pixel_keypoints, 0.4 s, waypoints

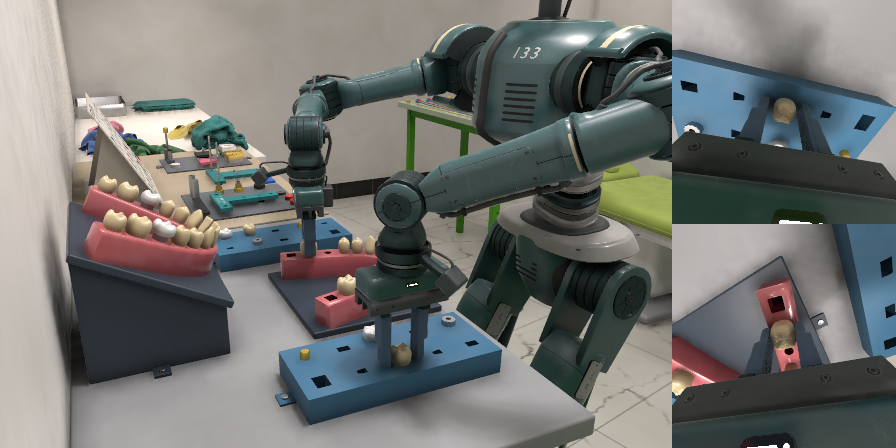R -49 40 1104, 2 94 34, -13 -33 93, 28. L 85 167 784, 2 94 33, -92 14 -36, 38. Base. Camera 469, -2 -94 -33

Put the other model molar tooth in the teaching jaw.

R470439500474540496471523504 L565562500550692504576683496 B500500500
